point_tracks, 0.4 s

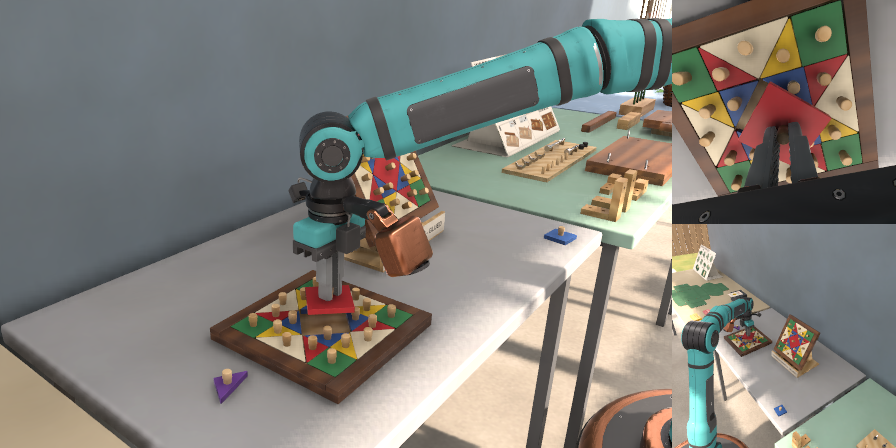R -9 99 930, 0 92 39, 65 -29 70, 11. Base. Camera 526, 1 -92 -39
0: (329.2, 215.0, 0.883)
1: (322.4, 291.9, 0.919)
2: (336.0, 284.2, 0.941)
base: (0.000, 0.000, 0.000)

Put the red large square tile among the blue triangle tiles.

0: (322.0, 219.8, 0.875)
1: (317.9, 295.9, 0.914)
2: (326.5, 290.9, 0.928)
